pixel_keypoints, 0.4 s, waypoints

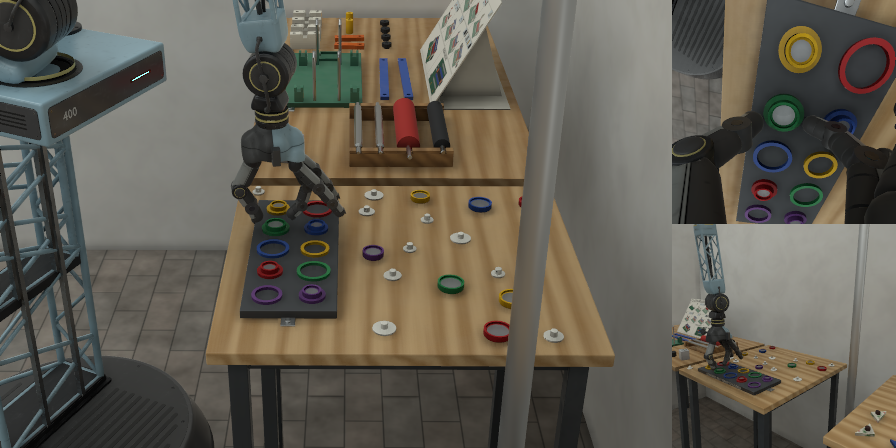R -113 -26 1845, 0 87 49, 99 -8 14, 42, tips 0 -35 176, 30 115 164, 0 31 177, -30 116 164. Camera 934, 0 -87 -49

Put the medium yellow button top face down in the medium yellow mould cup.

R514357532496444530531441531t500498500i500509494m500504501r500509492
